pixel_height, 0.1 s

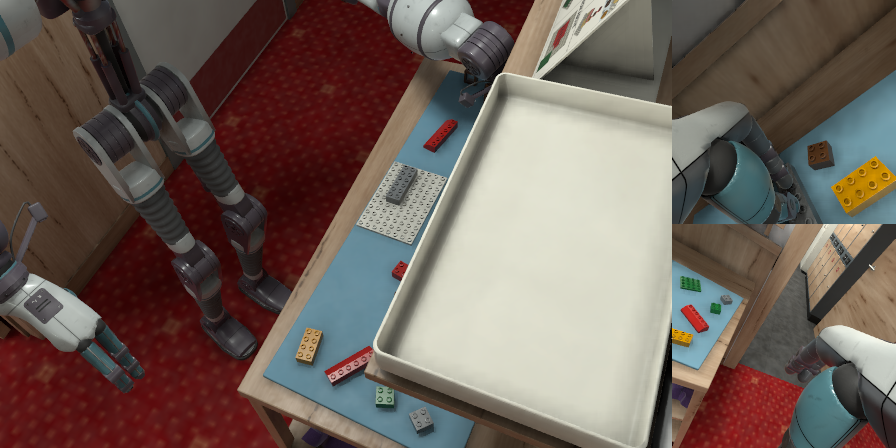R -463 847 413, 1 100 0, 79 -1 -61, 119, tips 21 -14 152, 30 130 154, 6 130 155. L 294 1029 914, 5 100 5, -87 2 49, 1, tips 21 -41 153, 24 -72 157, 9 -54 93. Base. Camera 1096, -10 80 59, 99 12 0

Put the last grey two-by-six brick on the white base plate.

R100349248t500500500i500500500 L529149069515497493514t500510500i499487498m500500499 B500500500
